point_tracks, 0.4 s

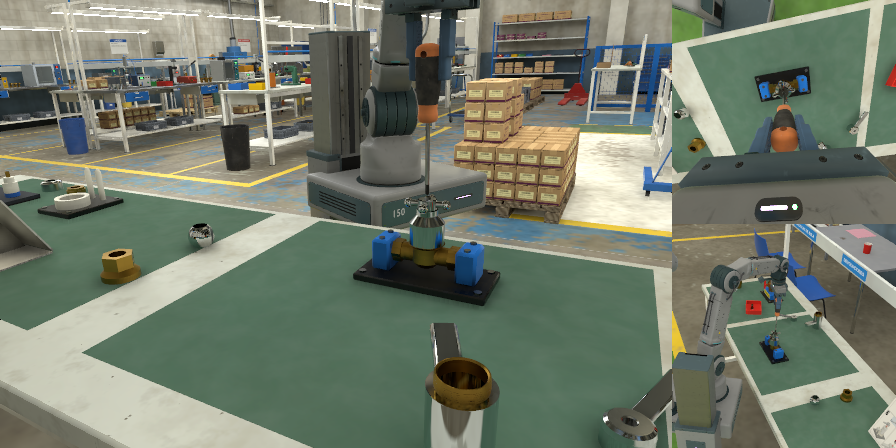R 125 -203 652, 4 95 31, 82 15 -55, 31. Base. Camera 325, -4 -95 -32
0: (431.1, -30.2, 0.615)
1: (411.6, 70.6, 0.666)
2: (447.1, 69.8, 0.638)
base: (0.000, 0.000, 0.000)

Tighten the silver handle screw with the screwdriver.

0: (430.2, -30.7, 0.614)
1: (413.6, 70.5, 0.649)
2: (443.5, 69.0, 0.655)
